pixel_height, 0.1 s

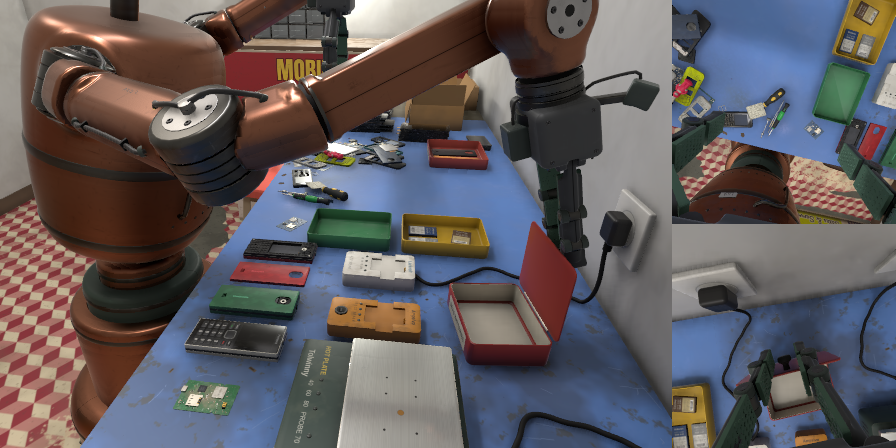R 279 268 470, 31 95 -1, -3 0 -100, 29. L 1 149 894, 0 100 0, -14 0 -99, 138. Camera 409, 0 46 89, 100 0 0

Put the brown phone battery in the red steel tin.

R560219171500500500506 L335080260
